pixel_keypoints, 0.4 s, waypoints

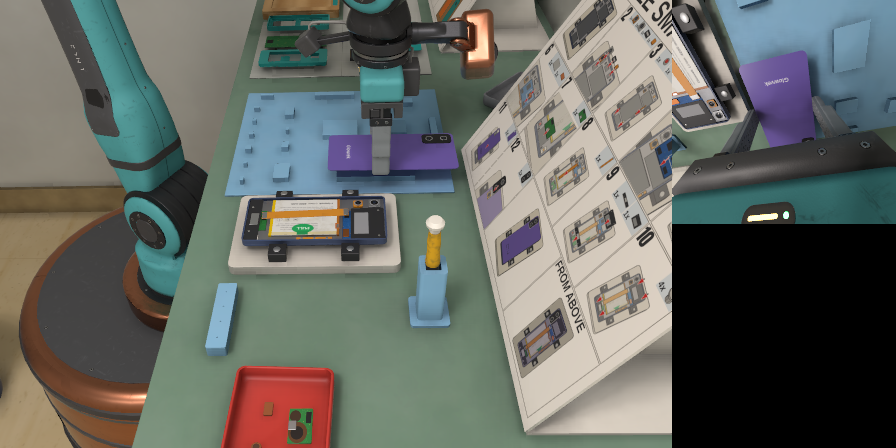R 55 -100 808, 3 75 66, 1 -66 75, 75. Camera 1364, -3 -75 -66

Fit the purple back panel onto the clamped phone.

R491286411495459419497389421
